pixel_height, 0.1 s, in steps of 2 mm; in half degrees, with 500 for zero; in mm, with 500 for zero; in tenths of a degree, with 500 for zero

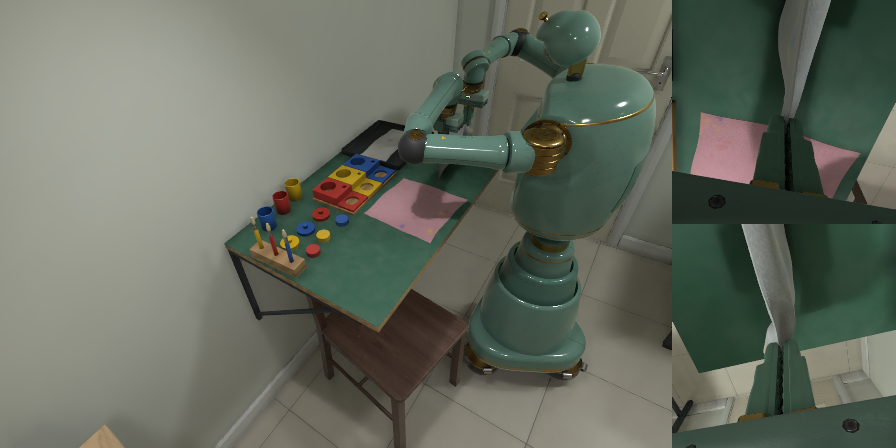R 409 702 1343, -2 100 1, -79 -2 61, 2. L 285 702 1187, -2 100 1, 79 2 -61, 2. Base. Camera 1782, -8 65 76, 99 12 0

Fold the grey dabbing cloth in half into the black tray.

R463115550502499501498 L438139550502500502498 B500500500
